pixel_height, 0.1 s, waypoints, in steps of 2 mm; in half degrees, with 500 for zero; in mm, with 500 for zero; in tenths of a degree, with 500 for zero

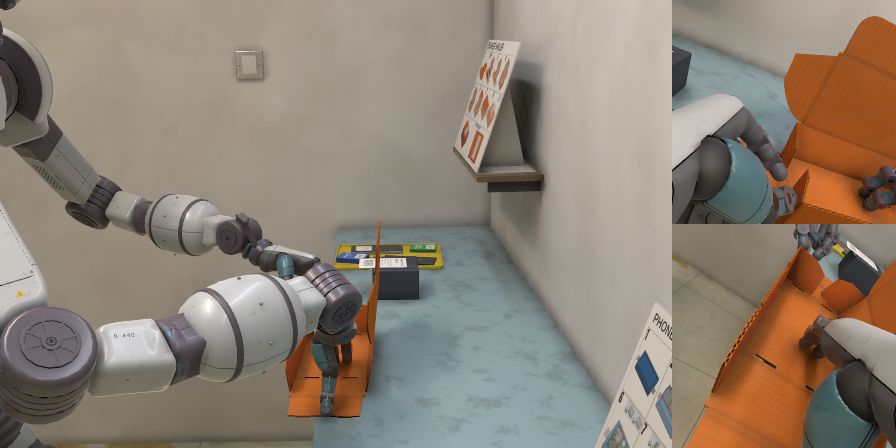R -24 631 1287, 4 100 0, 11 -1 99, 119, tips 22 -44 130, 30 159 130, 6 161 131. L -79 561 1571, 19 57 -80, -97 1 -23, 0, tips 22 -55 151, 23 -86 154, 9 -56 83. Base. Camera 1388, -1 24 97, 100 3 0

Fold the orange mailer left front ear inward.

R331398371493499503500t502500500i500500500m502492506 L305295422516520509520t499522502i499487501m500501506 B501500500
